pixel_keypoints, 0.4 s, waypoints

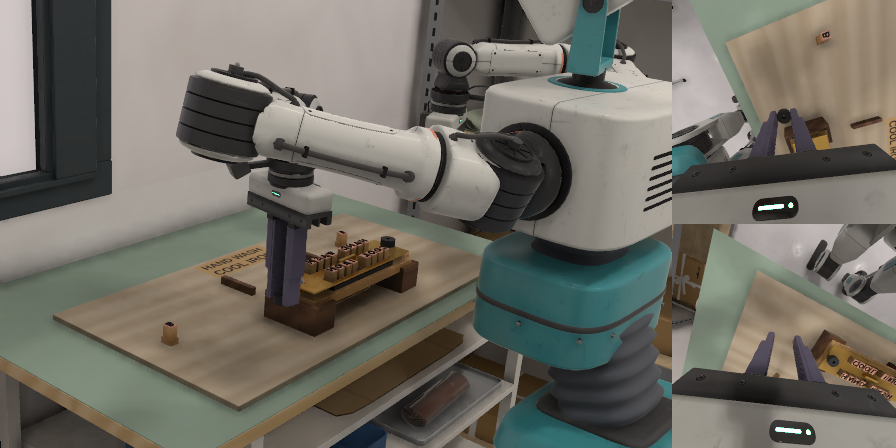R 183 -43 1652, -8 94 33, -33 29 -90, 36. L -76 98 1305, -8 95 31, -68 -28 68, 25. Base. Camera 615, 8 -94 -32

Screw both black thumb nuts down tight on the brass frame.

R573379455563472456568487454 L465449548452558544467567552 B500500500
